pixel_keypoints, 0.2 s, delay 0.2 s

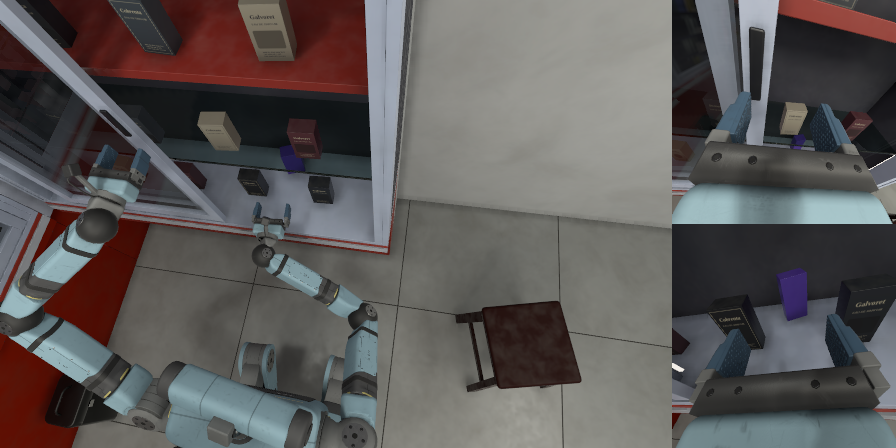R -214 -54 1351, 12 -91 41, 99 6 -15, 94. L -477 -157 900, 18 -93 32, 98 13 -16, 74. Camera 2116, -10 -35 -93

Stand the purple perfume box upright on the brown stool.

R438483531429436528460438528 L269483491310413490266406493
